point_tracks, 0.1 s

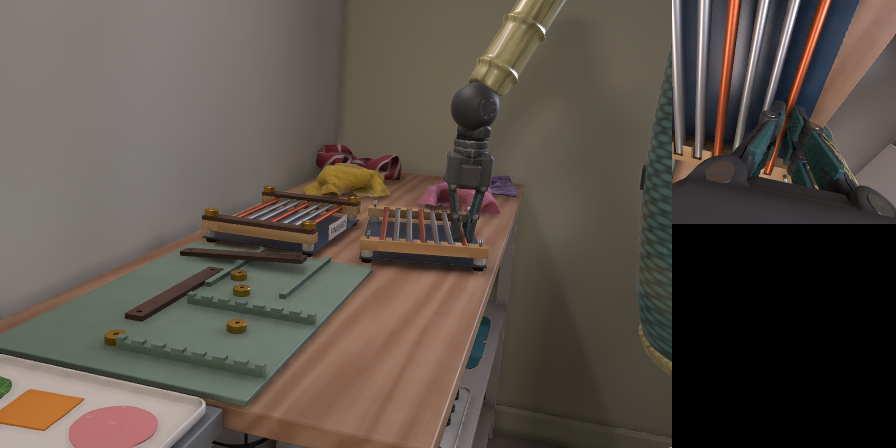R 240 12 1285, -5 97 24, 99 7 -9, 10. Base. Camera 366, 5 -97 -24
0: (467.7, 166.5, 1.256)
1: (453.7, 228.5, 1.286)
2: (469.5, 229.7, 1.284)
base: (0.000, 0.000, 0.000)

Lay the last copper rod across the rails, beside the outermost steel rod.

0: (467.9, 166.7, 1.256)
1: (451.1, 228.5, 1.287)
2: (472.4, 230.0, 1.283)
